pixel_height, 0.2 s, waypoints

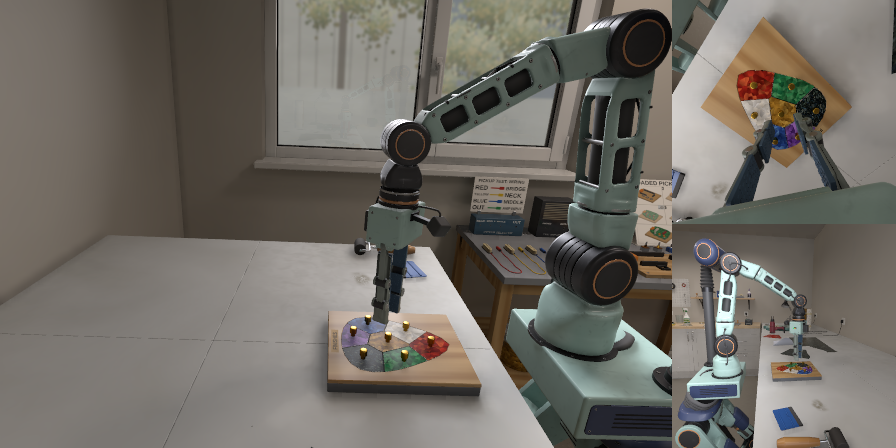R 105 353 640, -1 100 -1, -54 -2 -84, 36. Base. Camera 450, 1 31 95, 100 -4 0

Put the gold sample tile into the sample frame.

R376282140501471500540 B500500500
